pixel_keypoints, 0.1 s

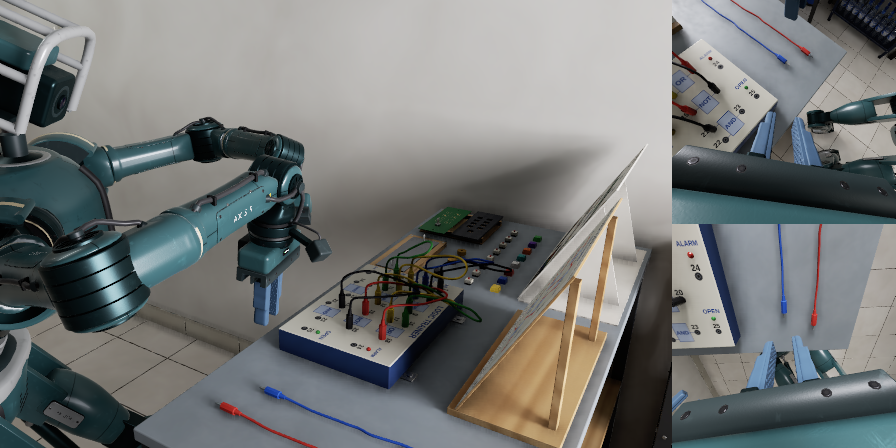R -104 130 922, -10 91 40, -36 34 -87, 22. L -106 63 1105, -4 95 -32, -100 -2 6, 22. Base. Camera 600, 0 -93 -36

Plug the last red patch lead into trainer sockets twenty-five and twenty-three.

R437558474430649482415669482 L445458500429551500452551500 B500500500
